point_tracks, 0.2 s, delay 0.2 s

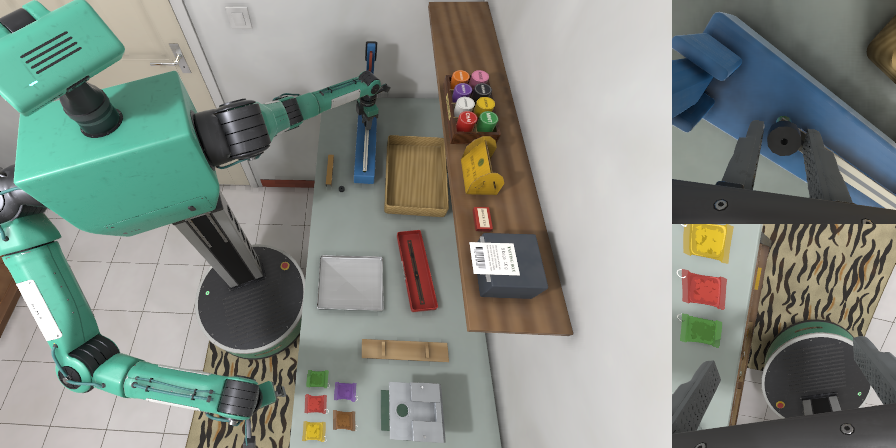R -198 467 932, 4 48 88, -94 32 -14, 110. L 131 -430 1518, 4 48 88, 38 80 -46, 33. Base. Camera 1229, -4 -47 -88
0: (248.5, 398.5, 0.826)
1: (283.6, 390.7, 0.941)
2: (235.9, 410.0, 0.923)
10: (366.7, 100.8, 1.412)
11: (368.3, 126.9, 1.505)
12: (363.1, 118.6, 1.530)
base: (0.000, 0.000, 0.000)

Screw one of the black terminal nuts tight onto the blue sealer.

0: (248.5, 398.6, 0.826)
1: (283.5, 390.8, 0.941)
2: (235.9, 410.1, 0.923)
10: (366.9, 100.9, 1.413)
11: (366.7, 124.4, 1.513)
12: (364.8, 121.3, 1.522)
